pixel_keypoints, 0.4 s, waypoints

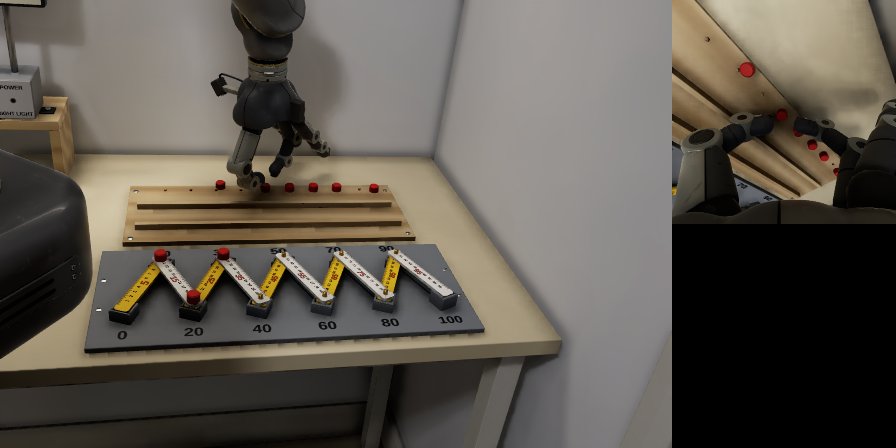R -114 -74 1096, -7 83 55, 53 -43 73, 24, tips 0 -25 157, 30 125 157, 0 23 160, -30 124 157. Camera 520, 10 -86 -50

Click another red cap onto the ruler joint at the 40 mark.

R432342507421451505439433508t500499499i500500500m500500500r500499500
